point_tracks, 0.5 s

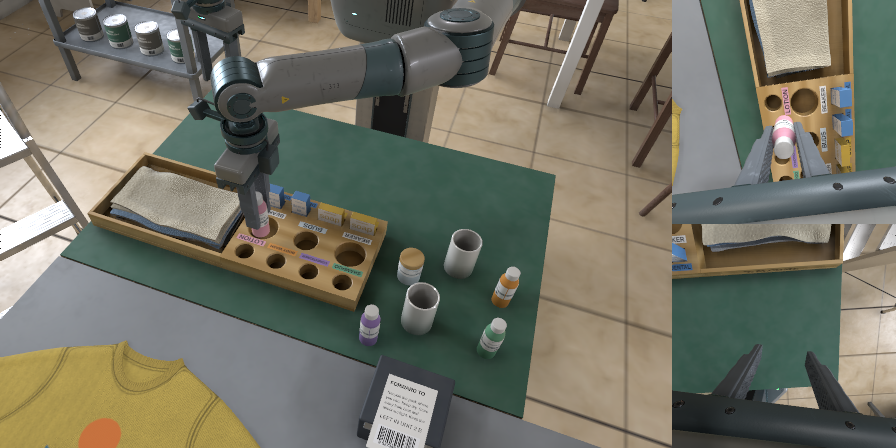R -250 -315 1127, -2 65 76, -84 -42 34, 66. L -137 -19 911, -1 65 76, 34 -71 61, 31. Camera 1579, 2 -65 -76
0: (211.8, 26.9, 1.036)
1: (235.9, 85.2, 1.112)
2: (205.5, 72.3, 1.141)
10: (249.2, 162.4, 0.819)
11: (263.3, 202.5, 0.926)
12: (250.7, 222.7, 0.895)

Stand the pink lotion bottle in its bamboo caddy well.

0: (212.0, 27.0, 1.036)
1: (236.1, 85.2, 1.112)
2: (205.7, 72.3, 1.141)
10: (229.7, 179.4, 0.841)
11: (244.9, 217.7, 0.947)
12: (232.7, 236.7, 0.917)
